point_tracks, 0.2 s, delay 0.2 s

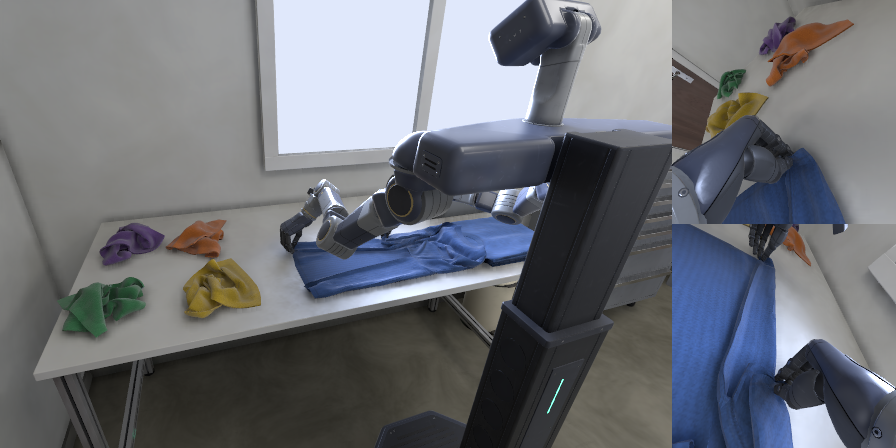R 183 40 1399, 1 90 44, -96 -11 24, 0, tips 15 38 124, 22 51 126, 3 48 126, -12 47 121, -28 49 109. L -157 81 1295, -6 89 45, 96 -7 27, 0, tips 15 -43 123, 22 -51 126, 4 -48 126, -13 -47 122, -27 -49 109. Base. Camera 1491, 4 -89 -46
0: (384.7, 204.5, 1.346)
1: (385.9, 233.8, 1.397)
2: (380.6, 233.2, 1.401)
3: (0.015, 0.038, 0.124)
4: (0.022, 0.051, 0.126)
5: (0.003, 0.048, 0.126)
6: (-0.012, 0.047, 0.121)
7: (-0.028, 0.049, 0.109)
10: (290.4, 215.3, 1.241)
11: (293.0, 245.8, 1.298)
12: (287.3, 246.3, 1.292)
13: (0.015, -0.043, 0.123)
14: (0.022, -0.051, 0.126)
15: (0.004, -0.048, 0.126)
16: (-0.013, -0.047, 0.122)
17: (-0.027, -0.049, 0.109)
base: (0.000, 0.000, 0.000)

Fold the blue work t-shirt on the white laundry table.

0: (388.7, 196.3, 1.324)
1: (389.0, 226.4, 1.376)
2: (383.7, 225.8, 1.379)
3: (0.022, 0.080, 0.100)
4: (0.018, 0.024, 0.112)
5: (0.006, 0.035, 0.118)
7: (-0.028, 0.050, 0.109)
10: (291.2, 211.8, 1.223)
11: (293.5, 242.8, 1.280)
12: (287.8, 243.3, 1.275)
13: (0.021, -0.082, 0.098)
14: (0.018, -0.025, 0.112)
15: (0.005, -0.035, 0.117)
16: (-0.013, -0.046, 0.122)
